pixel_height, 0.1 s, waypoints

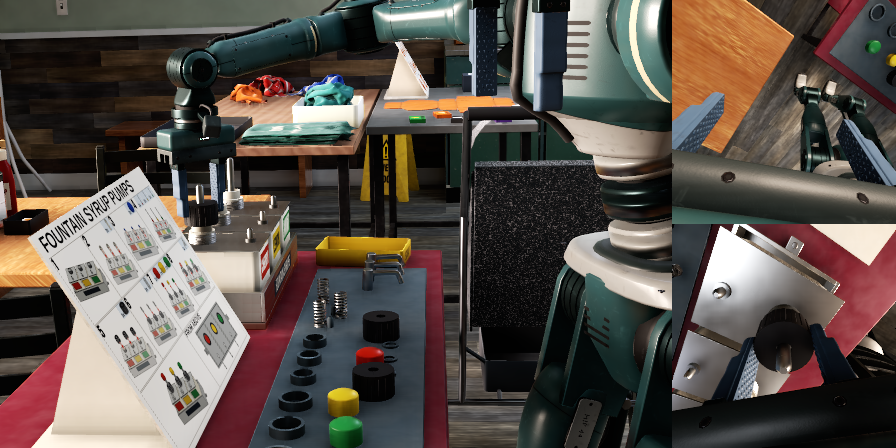R -217 329 1551, 0 100 0, -80 0 -61, 50. L 141 89 843, 0 100 0, -26 0 96, 110. Base. Camera 499, -1 23 97, 100 3 0

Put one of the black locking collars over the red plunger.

R200213158500501499490 L513087410 B500500500
